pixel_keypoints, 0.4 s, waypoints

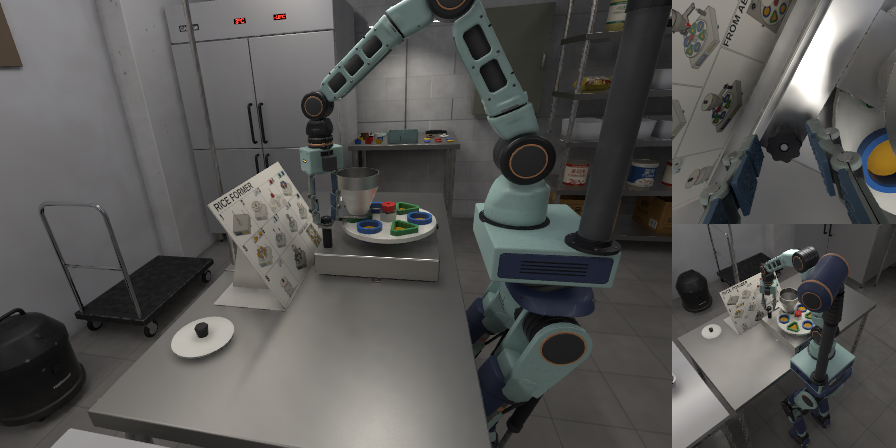R -28 -27 951, 5 92 38, 86 -23 45, 44. Base. Camera 502, -6 -92 -38

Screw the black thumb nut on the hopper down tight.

R486419500486491484491478515 B500500500
